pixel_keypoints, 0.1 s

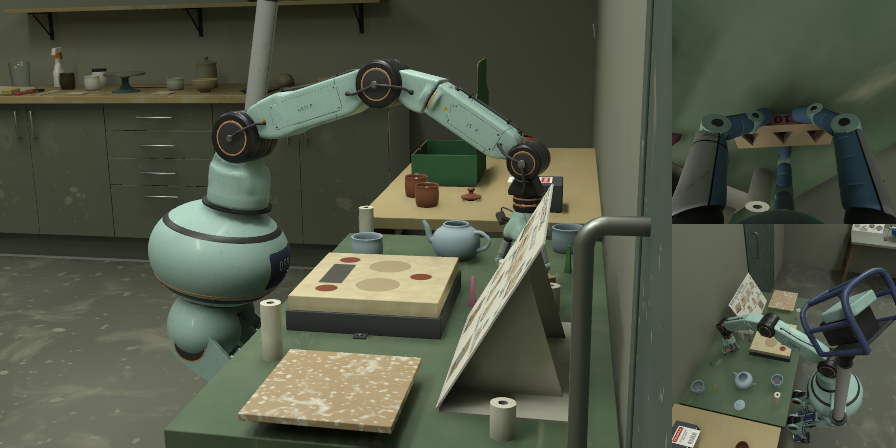R 394 116 1924, 3 97 24, 100 -2 -7, 35, tips 0 -23 145, 20 7 144, -27 17 147. Base. Camera 1362, -3 -97 -24

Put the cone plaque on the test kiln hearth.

R689485498679570498698570498t500508497i488502496m520487492
